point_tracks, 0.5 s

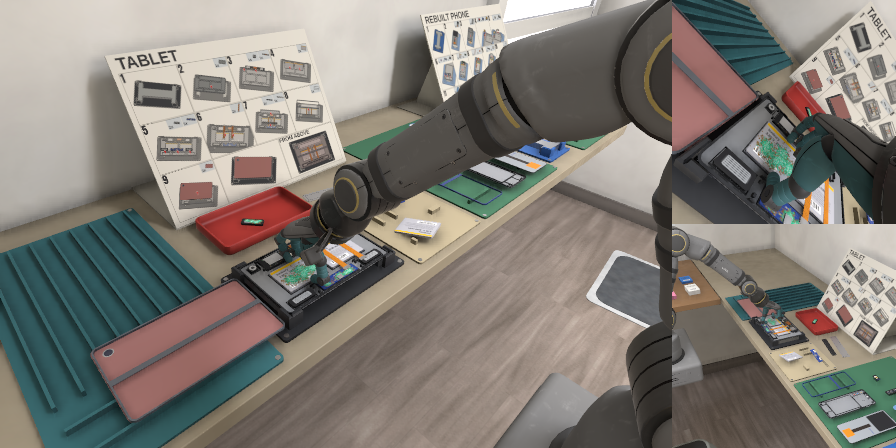R -52 73 649, -3 82 57, -69 -43 58, 31, tips 12 10 92, 13 69 92, 6 38 55. Base. Camera 1303, 4 -82 -57
0: (299.3, 203.7, 0.580)
1: (311.4, 280.2, 0.634)
2: (289.7, 263.3, 0.663)
3: (0.012, 0.010, 0.092)
4: (0.013, 0.069, 0.092)
5: (0.006, 0.038, 0.055)
base: (0.000, 0.000, 0.000)

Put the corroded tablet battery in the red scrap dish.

0: (298.8, 198.5, 0.576)
1: (307.6, 273.3, 0.634)
2: (292.6, 261.8, 0.654)
3: (0.013, 0.020, 0.090)
4: (0.014, 0.058, 0.089)
